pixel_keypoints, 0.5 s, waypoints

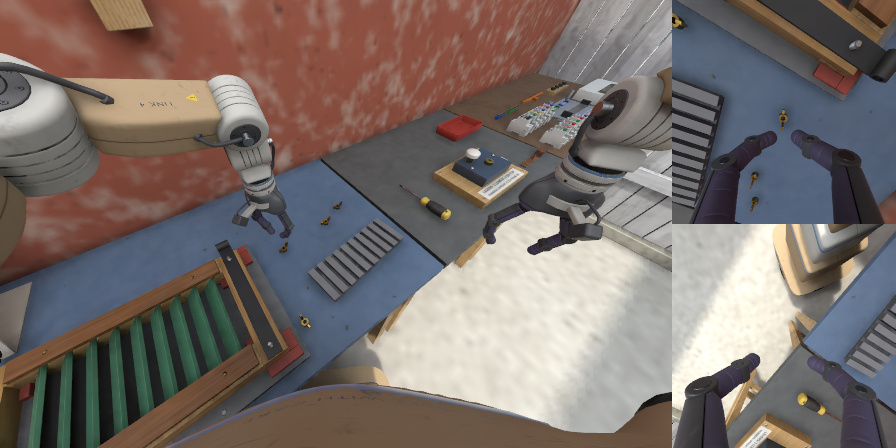R 331 36 418, 0 65 76, -94 -25 21, 54, tips 0 -36 146, 0 35 146. L -149 19 563, 1 63 77, -92 -29 25, 15, tips 0 16 146, 0 -16 146. Base. Camera 528, 0 -65 -76

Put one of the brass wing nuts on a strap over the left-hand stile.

R724456500699536498651518501t500500500i500500500 L429462508431517488448509523t500500499i500500500 B500500500
